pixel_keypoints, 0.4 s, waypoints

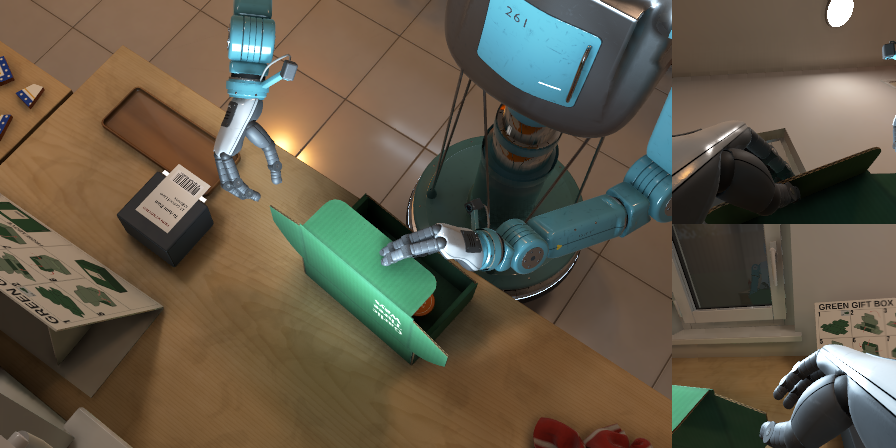R -113 -61 1302, 46 79 40, -78 58 -25, 28, tips 15 26 124, 21 68 125, 4 68 125. L 80 45 1240, -96 26 11, 18 25 95, 0, tips 14 -41 124, 19 -53 124, 5 -55 126. Base. Camera 1382, -2 -42 -91

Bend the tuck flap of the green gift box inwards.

R389343499441426501414454500t500500500i500500500m500500500 L631511492553546496552543496t500501500i500499500m500499500 B500500500
